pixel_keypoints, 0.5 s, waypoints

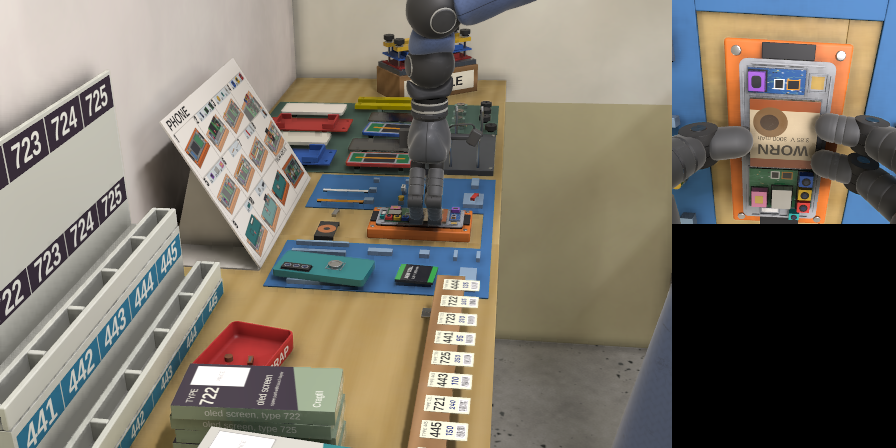R 160 -16 1551, 4 91 42, -19 42 -89, 44, tips 0 -35 159, 15 32 160, -15 32 160. Camera 657, -4 -91 -41

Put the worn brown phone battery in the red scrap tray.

R593381498593471494590489503t500502499i500497499m500499500
